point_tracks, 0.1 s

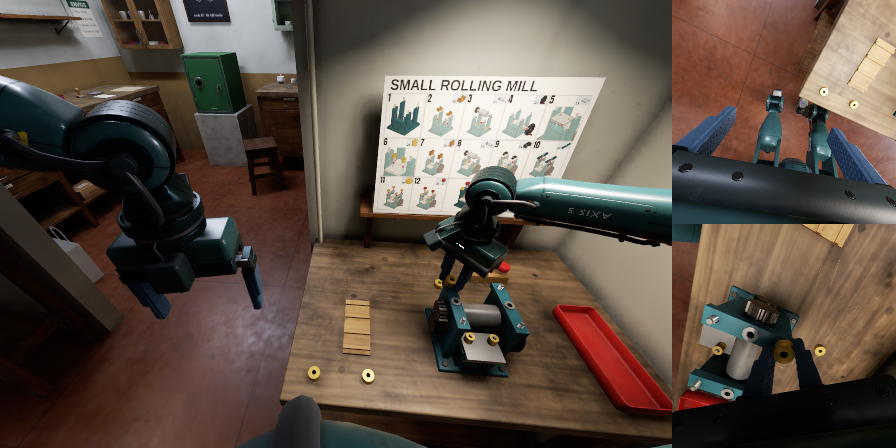R 236 114 511, 0 79 61, -54 -51 66, 24. L -165 103 330, 0 79 61, 99 -8 9, 110. Base. Camera 554, 0 -79 -61
0: (470.6, 233.8, 0.437)
1: (460.4, 286.2, 0.496)
2: (442.1, 272.0, 0.525)
10: (172.8, 231.0, 0.256)
11: (259.7, 296.4, 0.336)
12: (156.8, 306.9, 0.324)
base: (0.000, 0.000, 0.000)

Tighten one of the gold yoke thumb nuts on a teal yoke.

0: (470.7, 233.9, 0.437)
1: (453.2, 282.8, 0.503)
2: (448.9, 275.1, 0.518)
10: (172.8, 231.1, 0.256)
11: (259.7, 296.6, 0.335)
12: (156.8, 307.1, 0.323)
